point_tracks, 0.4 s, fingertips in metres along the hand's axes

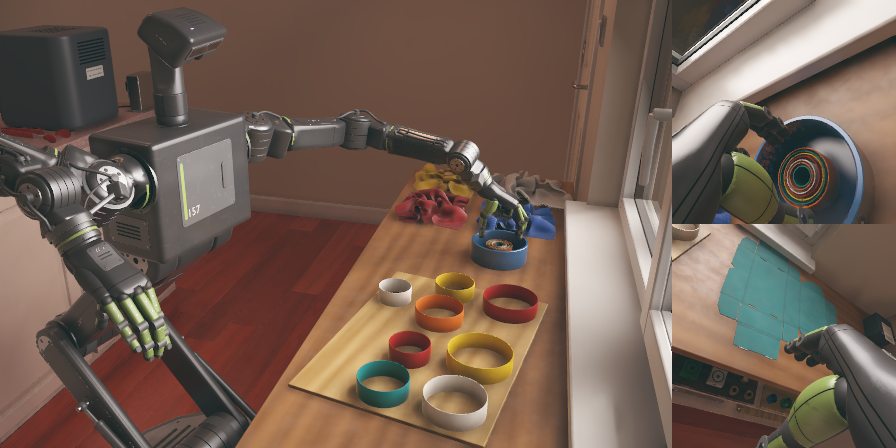R -287 152 925, 1 92 38, 87 19 -46, 96, tips 15 -12 123, 21 106 124, 4 106 125, -13 107 122, -28 104 102. L 413 23 1658, 1 92 38, -100 0 2, 75, tips 15 -1 124, 24 -91 126, 6 -92 126, -10 -41 60, -22 -41 55. Base. Camera 728, -1 -92 -38
0: (118.8, 254.0, 0.879)
1: (100.9, 321.2, 0.952)
2: (160.9, 342.9, 0.898)
3 thumb: (0.015, -0.012, 0.123)
4 index: (0.021, 0.106, 0.124)
5 middle: (0.004, 0.106, 0.125)
6 ring: (-0.013, 0.107, 0.122)
7 little: (-0.028, 0.104, 0.102)
10: (503.9, 186.9, 1.612)
11: (480.5, 232.2, 1.658)
12: (518.7, 232.1, 1.657)
13 thumb: (0.015, -0.001, 0.124)
14 index: (0.024, -0.091, 0.126)
15 middle: (0.006, -0.092, 0.126)
16 ring: (-0.010, -0.041, 0.060)
17 little: (-0.022, -0.041, 0.055)
base: (0.000, 0.000, 0.000)

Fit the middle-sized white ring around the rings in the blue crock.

0: (118.9, 254.0, 0.879)
1: (101.0, 321.1, 0.952)
2: (161.0, 342.8, 0.898)
10: (504.0, 185.4, 1.611)
11: (480.4, 230.6, 1.657)
12: (518.9, 230.6, 1.656)
14 index: (0.024, -0.092, 0.126)
15 middle: (0.006, -0.093, 0.126)
16 ring: (-0.010, -0.040, 0.065)
17 little: (-0.021, -0.039, 0.059)
